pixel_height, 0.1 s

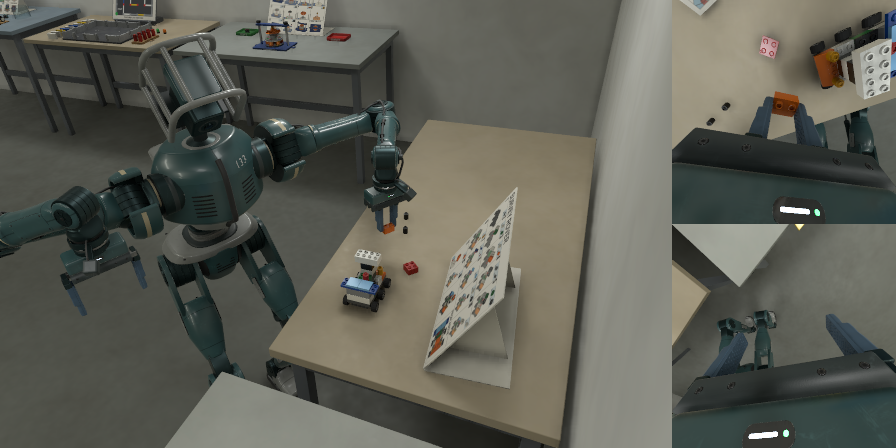R -496 691 782, 0 100 0, -81 0 -58, 110. L 78 849 1190, 0 100 0, -88 0 -47, 30. Base. Camera 996, -4 58 82, 100 7 0

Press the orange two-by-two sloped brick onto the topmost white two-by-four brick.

R112294306 L382226153499519500470 B500500500
